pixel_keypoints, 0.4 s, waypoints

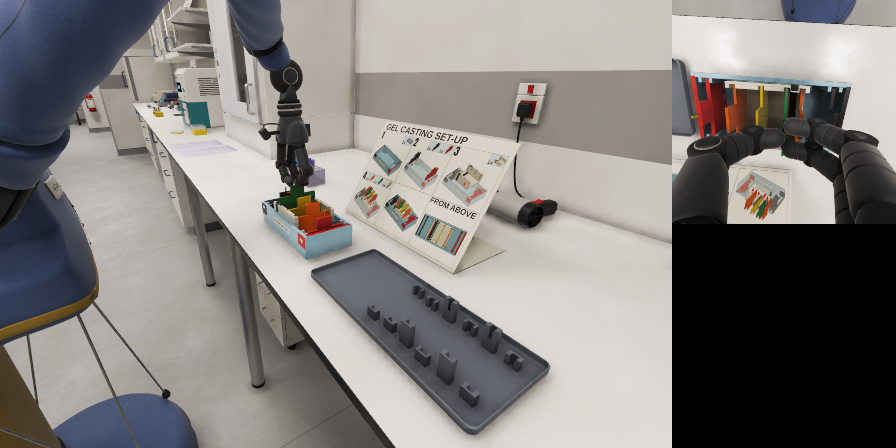R -104 -104 863, 5 92 39, -54 -31 79, 0, tips 0 -11 159, 15 9 160, -15 9 160. Base. Camera 397, -1 -91 -42

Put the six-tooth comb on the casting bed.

R456378505462447505459444505t500506496i500494497m500495497 B500500500
